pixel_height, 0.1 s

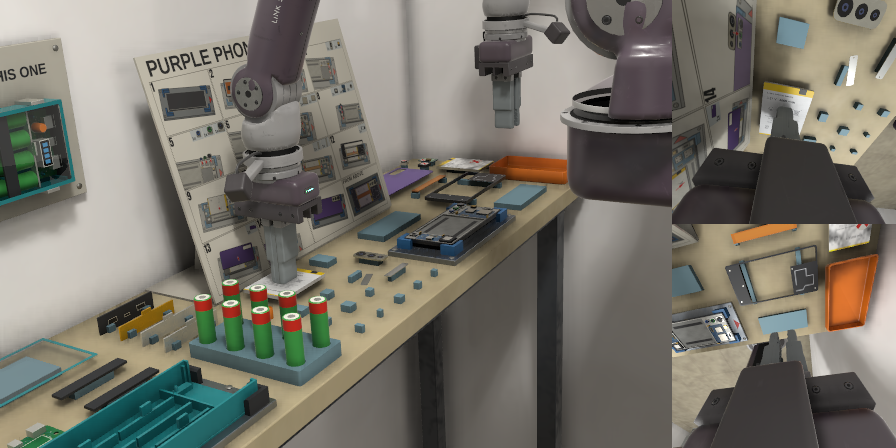R 246 267 1289, 0 100 -1, 56 0 83, 12. L -90 367 959, 0 100 1, 84 1 -55, 0. Base. Camera 394, -2 31 95, 100 7 0

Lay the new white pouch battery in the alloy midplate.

R507118127 L282264035500500500500 B500500500
